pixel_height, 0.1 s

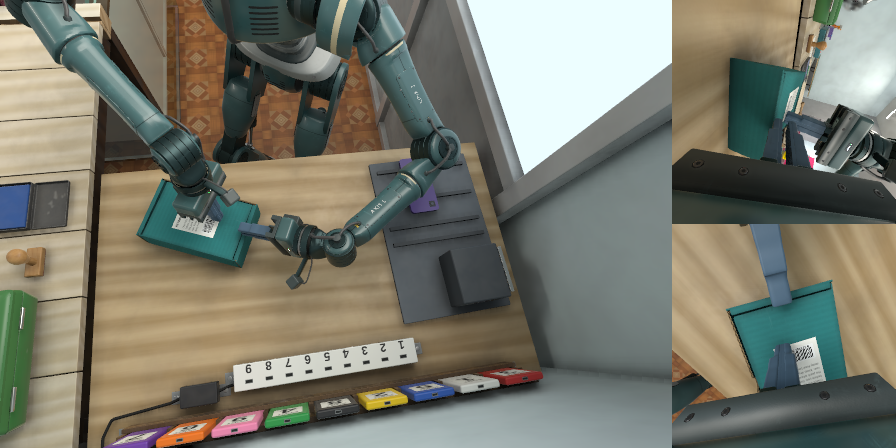R -190 756 264, 11 98 -17, -29 -13 -95, 0. L -123 753 232, -92 29 25, -27 -96 9, 7. Base. Camera 836, 8 95 31, 100 -9 0

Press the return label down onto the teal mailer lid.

R217215077500500499501 L245229077500500498502 B500500500
